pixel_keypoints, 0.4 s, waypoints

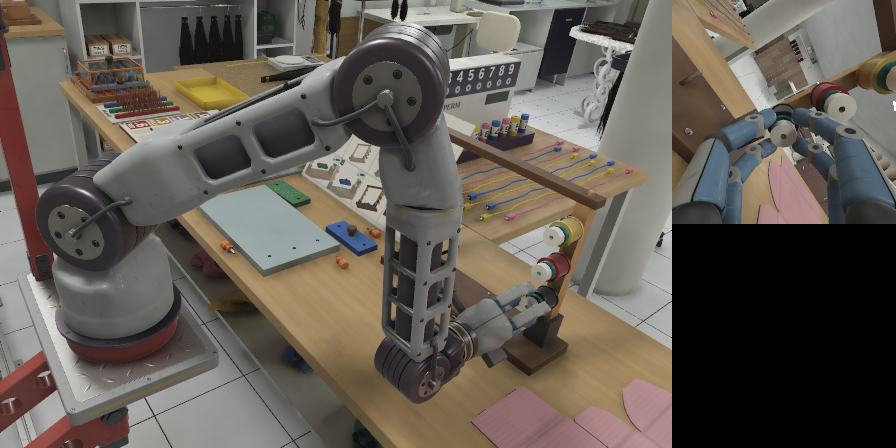R 304 130 864, 81 -23 54, 33 -57 -75, 16, tips 19 -16 147, 18 16 147, -18 16 147, -18 -16 147. Base. Camera 648, 8 -86 -51

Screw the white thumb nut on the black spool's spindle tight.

R639659500691639486687603512t500500500i500500500m500499500r500500500 B500501500
